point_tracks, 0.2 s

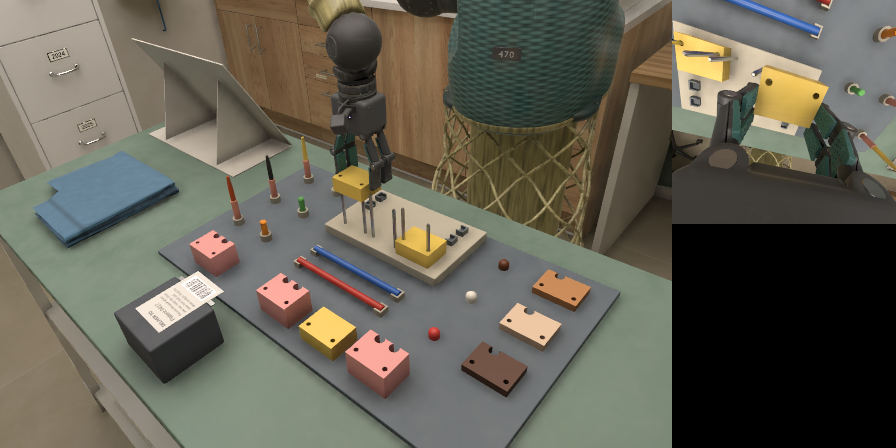R 49 -96 947, 9 81 58, -71 -35 60, 70. Base. Camera 618, -10 -81 -58
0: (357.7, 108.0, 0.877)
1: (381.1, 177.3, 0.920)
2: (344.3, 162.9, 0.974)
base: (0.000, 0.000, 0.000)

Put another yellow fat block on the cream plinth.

0: (358.2, 117.4, 0.887)
1: (379.2, 184.8, 0.933)
2: (346.8, 171.7, 0.981)
